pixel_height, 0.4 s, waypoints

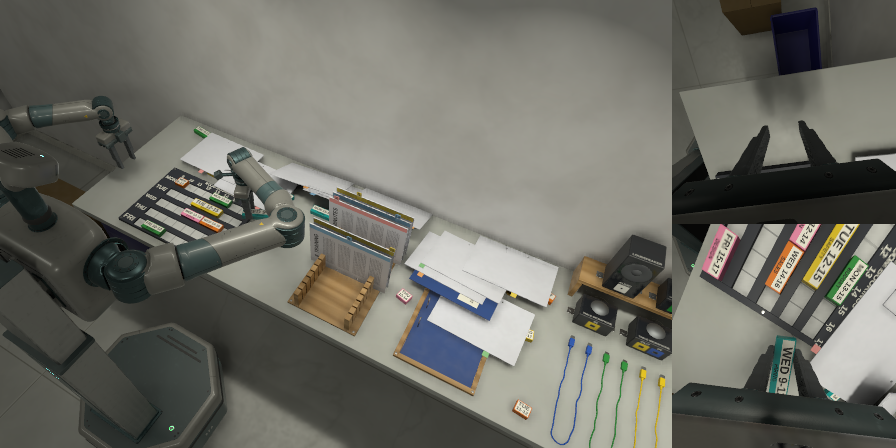R -300 1297 1117, 0 100 -1, 8 1 100, 35. L -839 1300 1388, 0 100 -1, 48 1 88, 54. Base. Camera 1387, 1 77 63, 100 -2 0

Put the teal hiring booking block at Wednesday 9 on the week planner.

R210201089501519500490 L123158087500500501500 B500500500
